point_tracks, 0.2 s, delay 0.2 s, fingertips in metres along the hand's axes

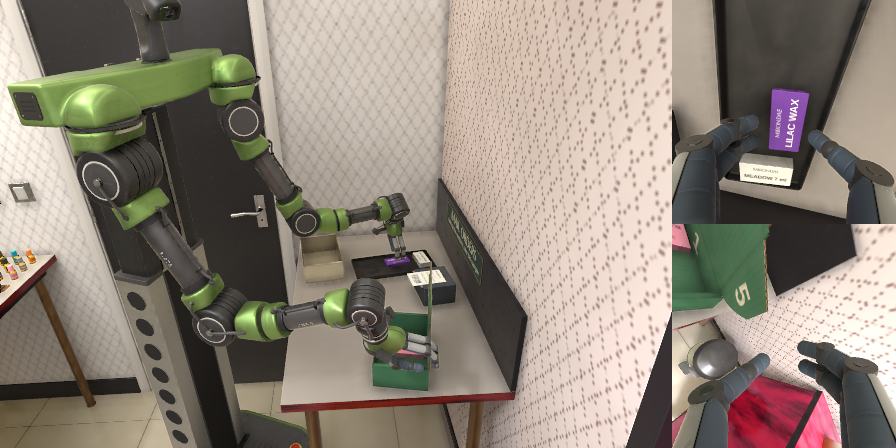R 198 309 992, 80 50 31, 58 -56 -59, 30, tips 0 -24 145, 12 23 146, -12 23 146. L 232 109 1719, 15 89 43, -22 -40 89, 54, tips 0 36 145, 12 -36 147, -12 -35 147. Base. Camera 1797, -6 -89 -45
0: (382.6, 339.0, 0.954)
1: (416.5, 366.0, 1.006)
2: (432.1, 357.5, 0.977)
3 thumb: (0.000, -0.024, 0.145)
4 index: (0.012, 0.023, 0.146)
5 middle: (-0.012, 0.023, 0.146)
10: (392.1, 223.6, 1.667)
11: (392.0, 247.0, 1.752)
12: (398.5, 255.7, 1.686)
13 thumb: (0.000, 0.036, 0.145)
14 index: (0.012, -0.036, 0.147)
15 middle: (-0.012, -0.035, 0.147)
base: (0.000, 0.000, 0.000)

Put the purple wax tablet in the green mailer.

0: (382.5, 339.0, 0.954)
1: (416.5, 366.1, 1.006)
2: (432.1, 357.5, 0.977)
4 index: (0.012, 0.022, 0.146)
10: (392.6, 230.6, 1.682)
11: (392.6, 253.5, 1.767)
12: (398.7, 262.3, 1.702)
13 thumb: (0.000, 0.036, 0.146)
14 index: (0.012, -0.035, 0.147)
15 middle: (-0.012, -0.034, 0.147)
